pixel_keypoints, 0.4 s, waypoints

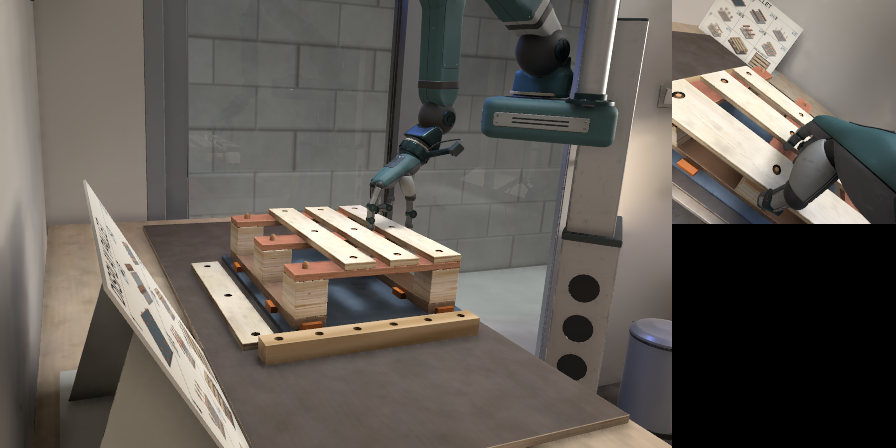R 109 -2 1224, 1 99 14, -92 7 -39, 46, tips 15 6 125, 15 90 125, 7 44 72. Base. Camera 414, 5 -97 -24

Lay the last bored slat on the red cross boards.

R532382472546474472518477474t500500500i500497500m500500502
